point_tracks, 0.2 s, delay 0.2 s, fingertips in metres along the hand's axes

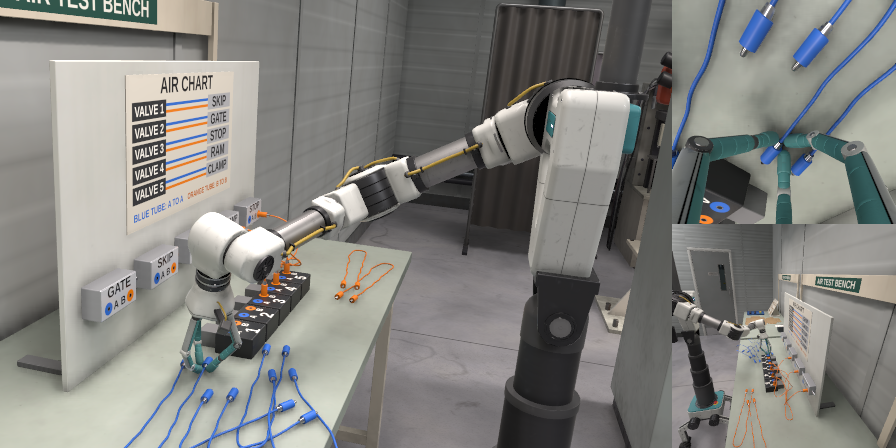R -253 268 1213, -20 83 52, -98 -20 -4, 10, tips 0 -13 199, 5 4 200, -13 7 200. Base. Camera 607, 7 -96 -26
0: (207.2, 317.0, 1.150)
1: (209.1, 366.2, 1.214)
2: (193.5, 363.2, 1.212)
3 thumb: (0.000, -0.013, 0.199)
4 index: (0.005, 0.004, 0.200)
5 middle: (-0.013, 0.007, 0.200)
base: (0.000, 0.000, 0.000)

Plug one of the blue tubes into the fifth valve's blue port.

0: (207.4, 310.7, 1.147)
1: (207.1, 359.9, 1.210)
2: (196.1, 357.8, 1.210)
3 thumb: (0.000, -0.007, 0.197)
4 index: (-0.007, -0.004, 0.195)
5 middle: (-0.002, 0.002, 0.196)
